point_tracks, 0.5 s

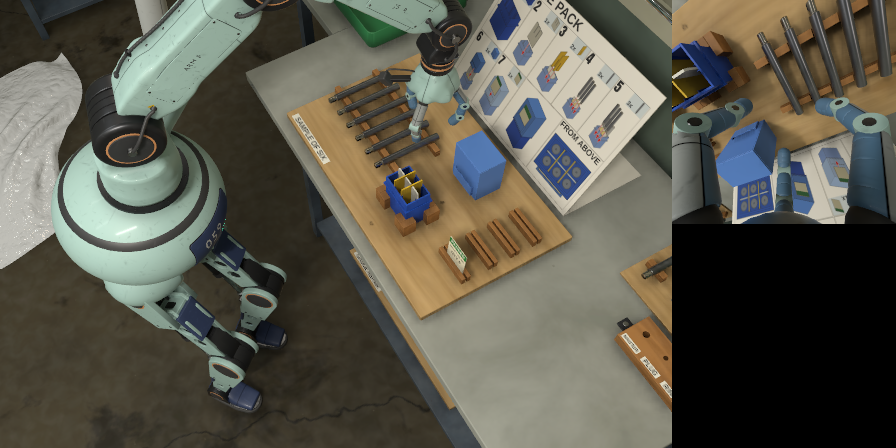R 179 -204 1441, 0 53 85, 49 -74 46, 80, tips 0 -48 146, 42 24 146, -42 24 146. Base. Camera 2067, -6 -51 -86
0: (434.0, 75.2, 1.339)
1: (415.4, 135.9, 1.417)
2: (437.7, 101.3, 1.464)
3: (0.000, -0.048, 0.146)
4: (0.042, 0.024, 0.146)
5: (-0.042, 0.024, 0.146)
base: (0.000, 0.000, 0.000)

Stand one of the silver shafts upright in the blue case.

0: (424.0, 96.1, 1.388)
1: (394.6, 145.0, 1.477)
2: (435.7, 125.7, 1.506)
4: (0.041, 0.024, 0.146)
